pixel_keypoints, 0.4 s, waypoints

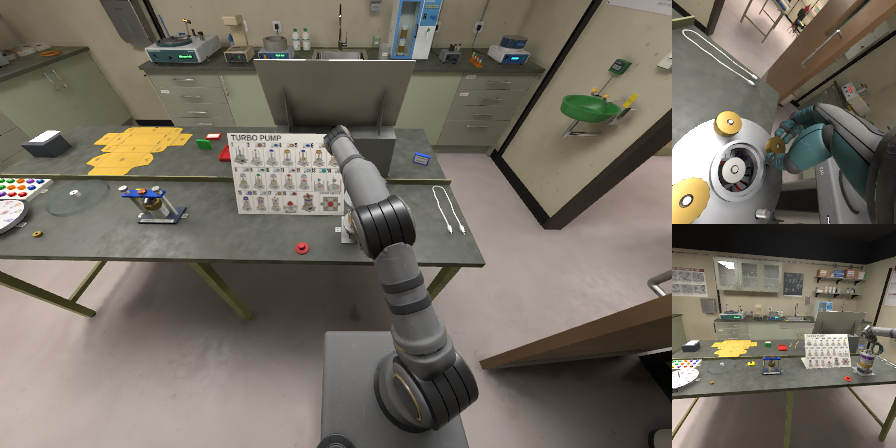R 120 -77 702, 5 66 75, 95 21 -24, 25, tips 14 21 104, 21 58 105, 5 59 105. Base. Head 0 50. Camera 688, 0 -64 -77

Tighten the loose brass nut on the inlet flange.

R541414490530466478544457514t499495500i499504500m500503500 B500500500
